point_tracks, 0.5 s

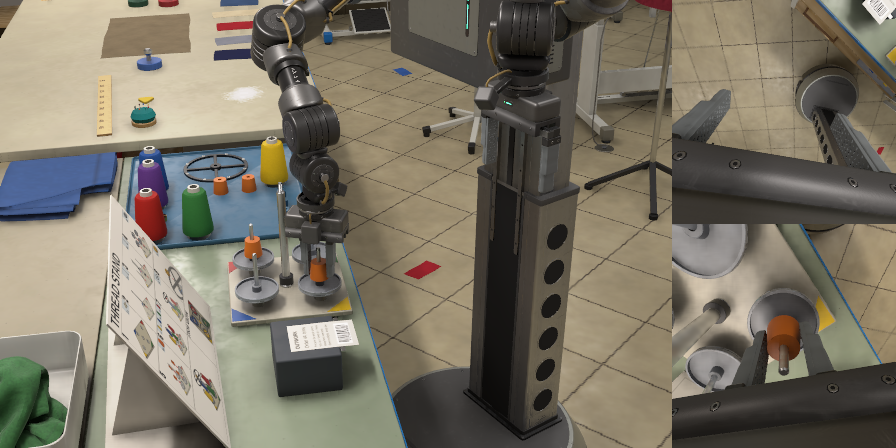R -32 85 1773, 3 88 47, 96 11 -27, 34. L 263 -80 1355, 3 88 47, -53 -38 76, 110. Base. Camera 984, -3 -88 -47
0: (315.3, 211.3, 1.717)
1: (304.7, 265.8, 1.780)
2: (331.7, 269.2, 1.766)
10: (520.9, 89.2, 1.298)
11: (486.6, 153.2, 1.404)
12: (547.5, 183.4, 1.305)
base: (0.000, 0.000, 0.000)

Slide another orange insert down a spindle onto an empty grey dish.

0: (315.4, 213.1, 1.719)
1: (300.0, 266.9, 1.785)
2: (336.7, 271.5, 1.765)
10: (521.0, 89.2, 1.298)
11: (486.7, 153.2, 1.404)
12: (547.6, 183.4, 1.305)
